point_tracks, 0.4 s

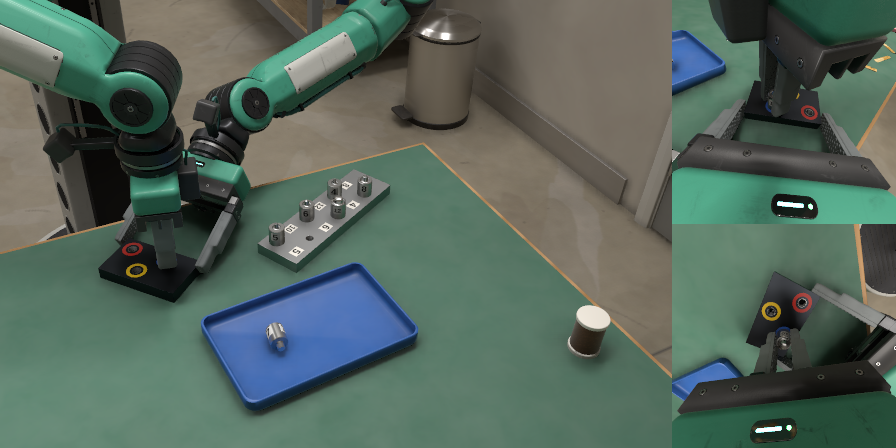R -194 30 858, -2 78 62, -23 -61 76, 18. L -202 28 883, -37 85 -39, -92 -27 29, 100. Camera 594, 2 -78 -62
0: (151.5, 161.6, 0.783)
1: (165.9, 259.6, 0.843)
2: (164.1, 238.6, 0.872)
10: (207.7, 164.1, 0.929)
11: (121.0, 233.4, 0.901)
12: (207.6, 261.4, 0.866)

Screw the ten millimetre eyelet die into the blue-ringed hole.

0: (150.2, 161.6, 0.783)
1: (165.1, 263.9, 0.838)
2: (162.6, 234.5, 0.878)
10: (207.8, 164.1, 0.930)
11: (124.7, 234.7, 0.899)
12: (204.2, 260.1, 0.867)
